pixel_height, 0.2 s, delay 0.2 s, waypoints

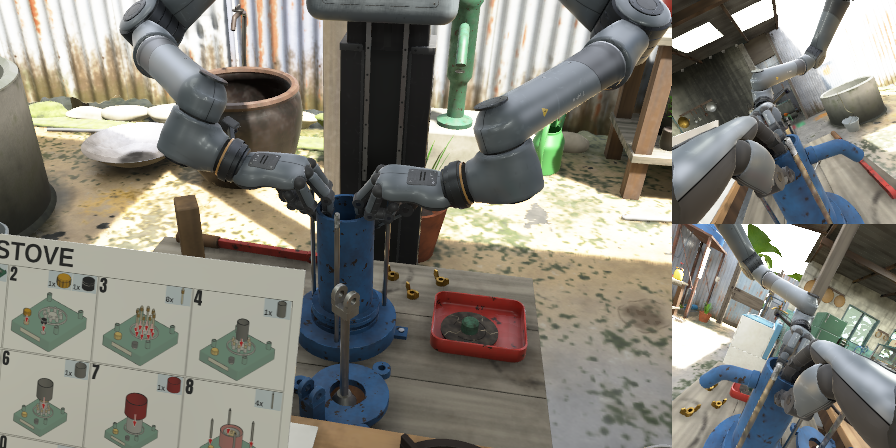R -25 469 824, 51 86 7, 82 -45 -35, 1, tips 16 40 122, 24 58 124, 6 56 125, -14 43 56. L 58 471 808, -43 86 28, 88 47 -7, 1, tips 17 -37 123, 24 -57 125, 6 -53 124, -14 -43 57. Base. Camera 685, 0 51 86, 100 0 0

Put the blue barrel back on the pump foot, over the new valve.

R318210214500500500499t506530485i499483492m500483490r500500500 L372216214500500502499t506466483i498520491m500515491r500500500 B500500500
